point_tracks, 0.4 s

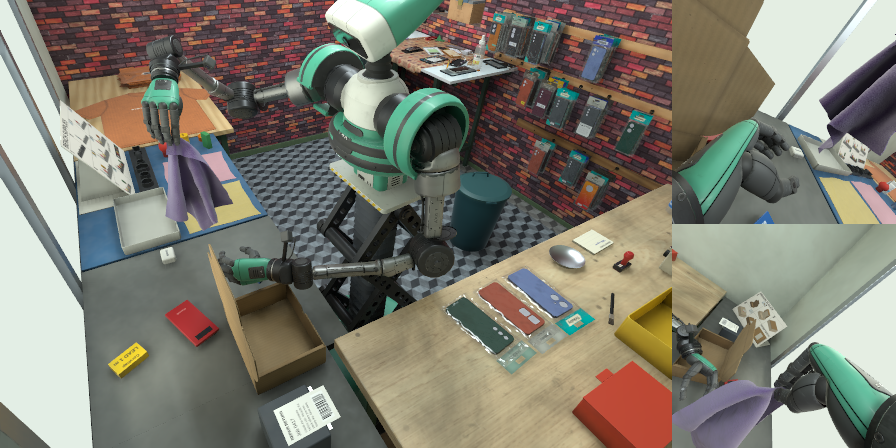R -377 -197 907, -3 93 37, 22 36 -91, 0, tips 13 37 125, 20 49 125, 4 49 125, -12 47 122, -28 49 110. L -281 79 1067, -57 -31 76, 82 -28 50, 40, tips 15 -19 124, 21 -74 126, 4 -74 125, -12 -75 122, -27 -77 109. Base. Camera 869, 2 -77 -63
0: (167.1, 83.9, 0.863)
1: (174.3, 137.7, 0.916)
2: (173.0, 139.2, 0.898)
3: (0.013, 0.037, 0.125)
4: (0.020, 0.049, 0.125)
5: (0.004, 0.049, 0.125)
6: (-0.012, 0.047, 0.122)
7: (-0.028, 0.049, 0.110)
10: (250.1, 269.4, 0.975)
11: (242.8, 248.4, 1.082)
12: (222.1, 255.2, 1.052)
13: (0.015, -0.019, 0.124)
14: (0.021, -0.074, 0.126)
15: (0.004, -0.074, 0.125)
16: (-0.012, -0.075, 0.122)
17: (-0.027, -0.077, 0.109)
base: (0.000, 0.000, 0.000)

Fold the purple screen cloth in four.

0: (166.0, 78.4, 0.857)
1: (173.3, 133.0, 0.909)
2: (171.9, 134.3, 0.891)
3: (0.018, 0.066, 0.113)
4: (0.019, 0.033, 0.118)
5: (0.005, 0.041, 0.122)
6: (-0.012, 0.048, 0.122)
7: (-0.028, 0.050, 0.109)
10: (250.1, 269.4, 0.976)
11: (242.8, 248.4, 1.082)
12: (222.0, 255.2, 1.052)
14: (0.021, -0.075, 0.126)
